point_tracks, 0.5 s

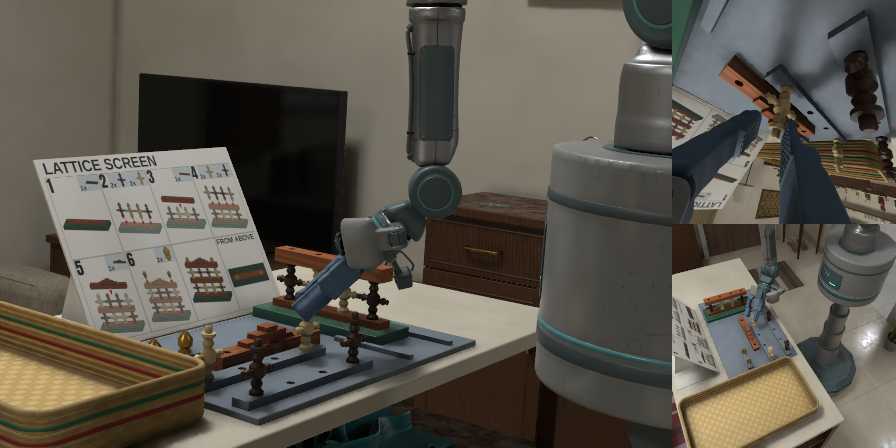R -44 119 1586, -74 67 11, 0 16 -99, 30. Base. Camera 1329, 5 -98 -17
0: (366.1, 250.7, 1.573)
1: (304.4, 302.7, 1.610)
2: (303.6, 310.9, 1.561)
base: (0.000, 0.000, 0.000)

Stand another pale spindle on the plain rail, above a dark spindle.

0: (363.6, 253.9, 1.574)
1: (301.8, 308.2, 1.597)
2: (301.4, 311.6, 1.577)
